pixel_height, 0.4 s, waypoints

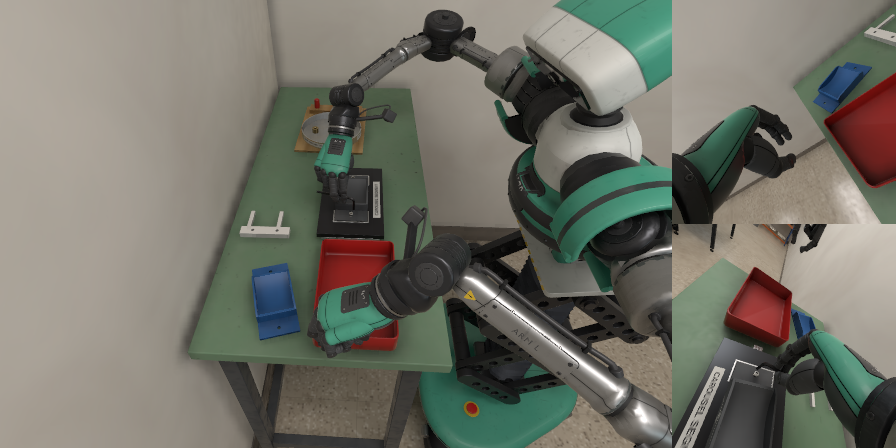R 2 602 697, 0 100 -6, -28 -6 -96, 0, tips 16 38 124, 24 54 126, 7 53 126, -10 43 56, -22 41 51. L 4 527 291, 0 100 -1, 100 0 -8, 21, tips 15 -29 124, 24 -65 125, 6 -64 125, -10 -40 66, -22 -39 60. Base. Camera 695, -1 71 71, 100 2 0

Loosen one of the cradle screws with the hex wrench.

R345191093499566499500t501516494i498492497m499491495r500500500l501500501 L344336169501499500501t500500500i500501500m500500500r500500500l500500500 B500500500
